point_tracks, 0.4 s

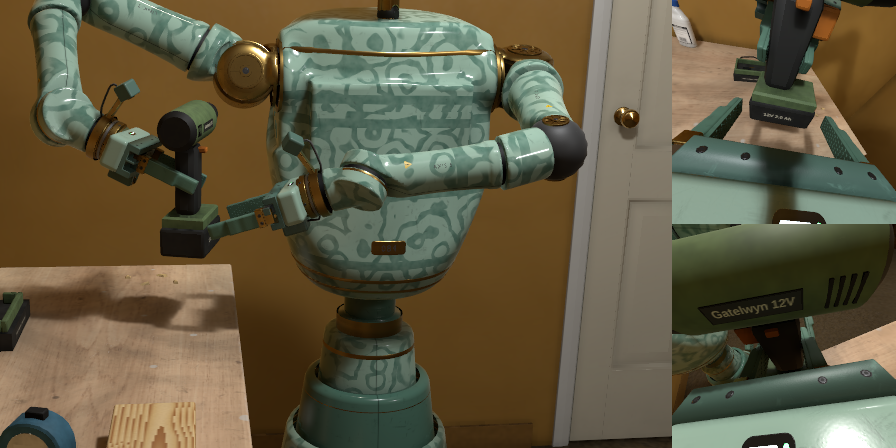R -205 -60 1347, 90 44 -1, -11 20 -97, 40. L -158 -6 1370, -95 27 18, 12 -25 96, 110. Camera 499, 3 -97 -25
0: (116.4, 143.5, 1.348)
1: (196.8, 177.5, 1.376)
2: (186.0, 184.0, 1.317)
10: (303.8, 196.6, 1.348)
11: (236.0, 208.6, 1.432)
12: (215.6, 230.6, 1.307)

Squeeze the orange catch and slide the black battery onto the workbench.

0: (116.2, 141.9, 1.348)
1: (195.9, 175.9, 1.371)
2: (186.9, 181.5, 1.322)
10: (289.4, 200.1, 1.354)
11: (222.6, 211.9, 1.439)
12: (201.2, 234.1, 1.314)
